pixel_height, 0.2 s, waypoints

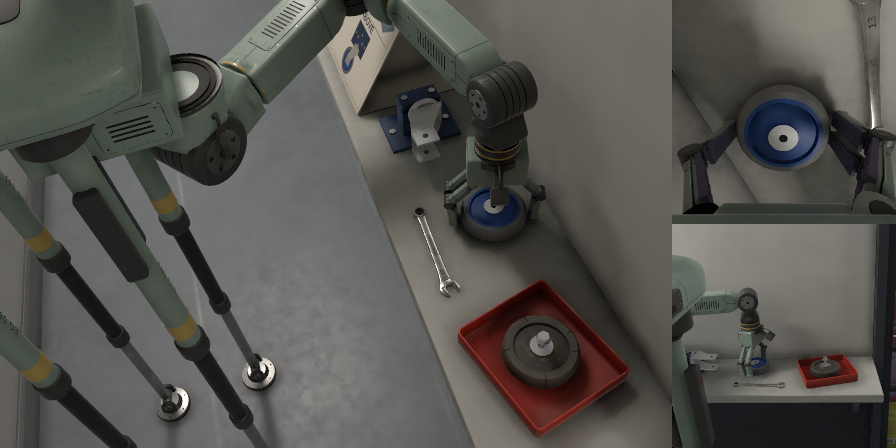R 134 849 661, 0 100 0, -100 0 9, 110. Camera 863, -11 78 61, 99 13 0

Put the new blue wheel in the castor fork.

R492213013500500500478
